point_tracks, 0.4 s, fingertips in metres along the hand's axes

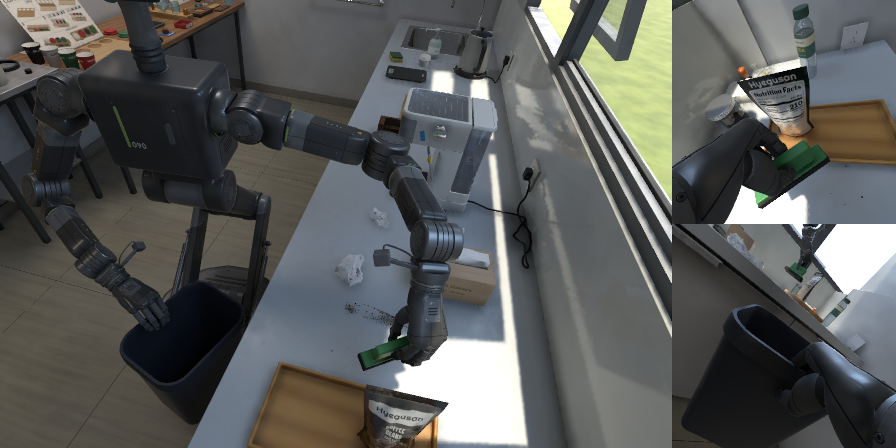R -463 252 994, 31 83 47, 81 4 -59, 0, tips 14 38 124, 20 53 125, 4 53 125, -13 54 121, -27 61 108. L 113 232 703, -34 64 69, -22 -77 60, 12, tips 15 -31 124, 19 -59 126, 4 -58 125, -12 -55 122, -27 -54 109. Base. Camera 1583, 7 -73 -68
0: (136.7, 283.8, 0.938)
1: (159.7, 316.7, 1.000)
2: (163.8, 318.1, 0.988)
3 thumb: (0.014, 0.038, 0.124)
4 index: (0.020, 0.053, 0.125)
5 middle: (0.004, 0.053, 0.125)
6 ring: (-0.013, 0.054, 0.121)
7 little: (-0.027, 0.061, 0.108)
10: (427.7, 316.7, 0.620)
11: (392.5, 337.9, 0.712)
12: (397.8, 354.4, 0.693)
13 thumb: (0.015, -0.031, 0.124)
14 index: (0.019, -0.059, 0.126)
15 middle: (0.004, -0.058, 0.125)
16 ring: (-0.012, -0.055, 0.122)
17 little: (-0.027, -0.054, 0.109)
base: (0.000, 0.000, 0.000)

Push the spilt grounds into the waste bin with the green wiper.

0: (158.2, 267.7, 0.982)
1: (180.5, 299.0, 1.047)
2: (184.9, 299.7, 1.037)
3 thumb: (0.017, 0.073, 0.105)
4 index: (0.020, 0.037, 0.117)
5 middle: (0.005, 0.043, 0.120)
6 ring: (-0.012, 0.048, 0.119)
10: (470.8, 313.3, 0.601)
11: (428.2, 341.2, 0.685)
12: (434.7, 351.1, 0.676)
13 thumb: (0.018, -0.059, 0.113)
14 index: (0.020, -0.038, 0.117)
15 middle: (0.005, -0.054, 0.124)
16 ring: (-0.012, -0.052, 0.121)
